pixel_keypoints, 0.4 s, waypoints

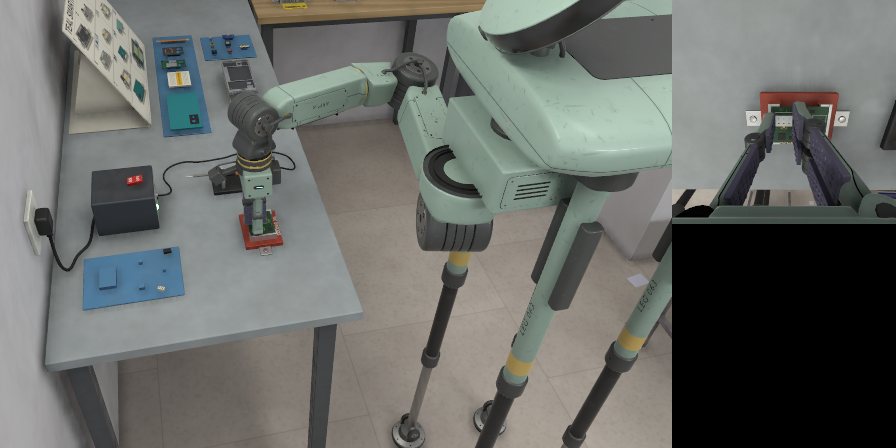R -159 -6 1290, -6 74 67, -25 -66 71, 19. Base. Camera 921, 6 -74 -67

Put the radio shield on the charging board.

R419429506421505510419495500 B499500500
